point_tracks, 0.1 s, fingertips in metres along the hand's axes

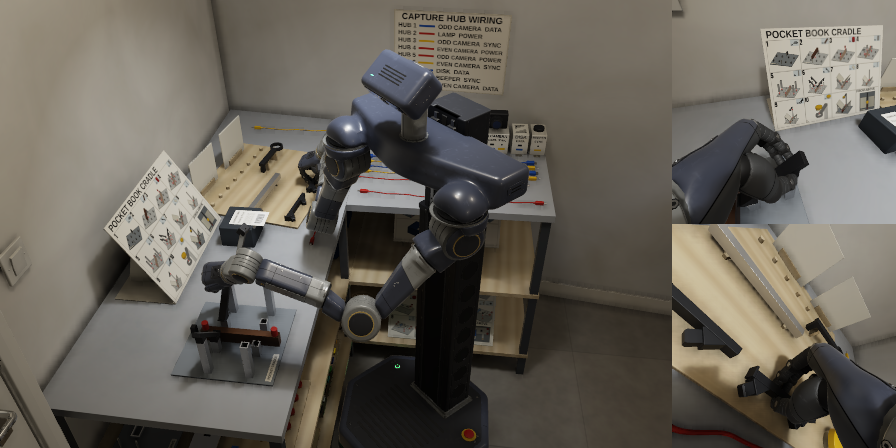R -85 -157 2290, 13 63 77, -94 -16 29, 8, tips 15 31 125, 24 54 126, 6 55 126, -10 40 66, -21 39 59. L -298 144 1717, 13 30 94, 99 3 -14, 15, tips 15 -30 125, 23 -59 125, 6 -61 125, -10 -43 56, -22 -42 51. Base. Camera 1260, -5 -80 -60
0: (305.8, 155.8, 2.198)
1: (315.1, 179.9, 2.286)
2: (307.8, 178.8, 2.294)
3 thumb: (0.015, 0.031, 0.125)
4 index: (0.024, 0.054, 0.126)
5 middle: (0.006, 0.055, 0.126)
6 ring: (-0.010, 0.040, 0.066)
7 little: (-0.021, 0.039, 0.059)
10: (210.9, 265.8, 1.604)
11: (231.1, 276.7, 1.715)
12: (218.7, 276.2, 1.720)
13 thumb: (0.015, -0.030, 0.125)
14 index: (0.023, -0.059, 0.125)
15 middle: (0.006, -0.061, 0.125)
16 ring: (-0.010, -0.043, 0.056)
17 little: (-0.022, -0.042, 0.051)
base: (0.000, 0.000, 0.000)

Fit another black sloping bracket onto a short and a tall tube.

0: (305.8, 155.9, 2.198)
1: (314.0, 179.9, 2.288)
2: (308.9, 179.1, 2.294)
3 thumb: (0.016, 0.047, 0.121)
4 index: (0.023, 0.048, 0.124)
5 middle: (0.006, 0.052, 0.124)
6 ring: (-0.010, 0.040, 0.064)
7 little: (-0.021, 0.039, 0.057)
10: (211.1, 266.3, 1.605)
11: (228.7, 277.0, 1.717)
12: (221.5, 276.7, 1.720)
13 thumb: (0.017, -0.049, 0.119)
14 index: (0.021, -0.048, 0.121)
15 middle: (0.005, -0.053, 0.122)
16 ring: (-0.011, -0.042, 0.056)
17 little: (-0.021, -0.042, 0.050)
